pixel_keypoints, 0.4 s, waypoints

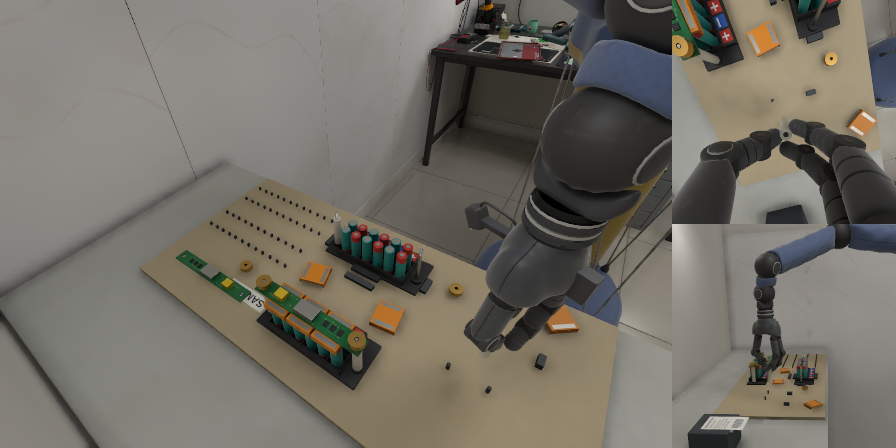R 205 134 418, 5 74 67, 84 -39 37, 1, tips 0 -13 176, 15 15 179, -15 5 176. Base. Camera 529, -5 -74 -67

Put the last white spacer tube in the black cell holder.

R614399730595507695604500688t500508497i500489496m500500500 B500500500
